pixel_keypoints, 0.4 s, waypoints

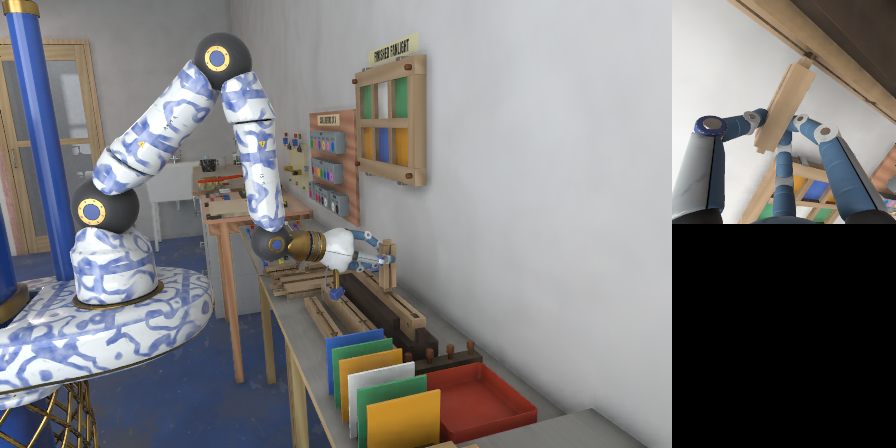R 99 66 974, 88 14 46, -43 -19 88, 9, tips 0 -27 145, 6 3 146, -4 3 145. Base. Camera 1263, -4 -97 -22

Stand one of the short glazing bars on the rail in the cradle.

R495539510551552493541543511t500527487i467481467m532480467 B500500500
